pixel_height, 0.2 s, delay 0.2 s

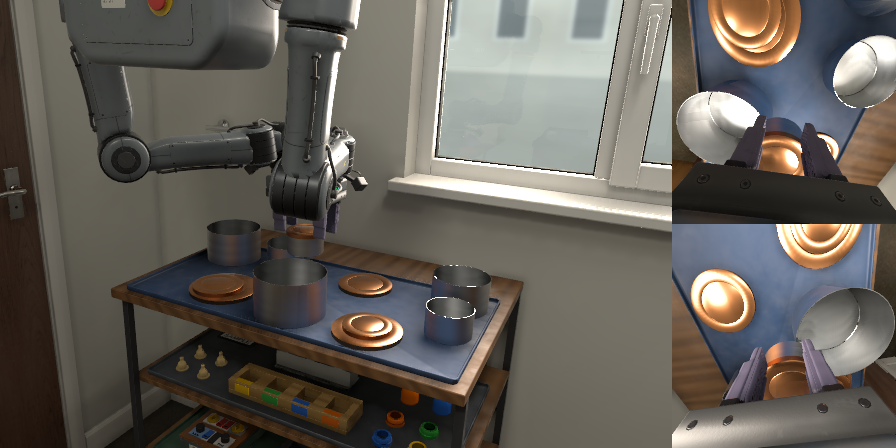R -12 395 1232, -4 100 1, -47 -1 -88, 45. L -109 395 1283, 4 100 -2, 45 0 89, 45. Base. Camera 576, 1 29 96, 100 -3 0

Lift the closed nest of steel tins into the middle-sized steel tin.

R322229182501499503499 L288221184499501497499 B496375499
